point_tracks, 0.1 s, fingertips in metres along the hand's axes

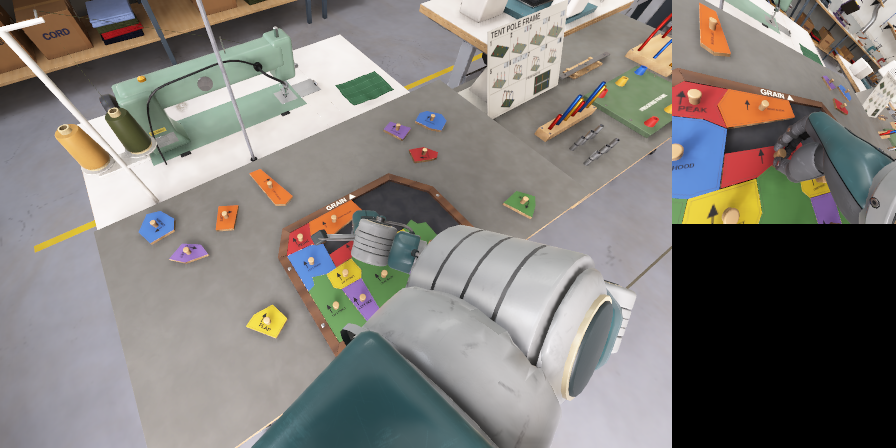R 59 43 748, 0 52 86, 5 -86 51, 4, tips 15 37 124, 24 57 126, 6 53 125, -10 43 56, -22 42 51. Base. Head -44 59. Camera 697, 0 -51 -86
0: (361.6, 214.2, 0.645)
1: (358.1, 243.8, 0.742)
2: (358.2, 235.7, 0.754)
3 thumb: (0.015, 0.037, 0.124)
4 index: (0.024, 0.057, 0.126)
5 middle: (0.006, 0.053, 0.125)
6 ring: (-0.010, 0.043, 0.056)
7 little: (-0.022, 0.042, 0.051)
base: (0.000, 0.000, 0.000)
head: (-0.773, 1.034)

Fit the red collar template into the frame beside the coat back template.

0: (361.5, 215.7, 0.645)
1: (357.9, 244.6, 0.742)
2: (358.0, 237.6, 0.753)
3 thumb: (0.018, 0.047, 0.121)
4 index: (0.021, 0.047, 0.123)
6 ring: (-0.010, 0.044, 0.056)
7 little: (-0.021, 0.042, 0.051)
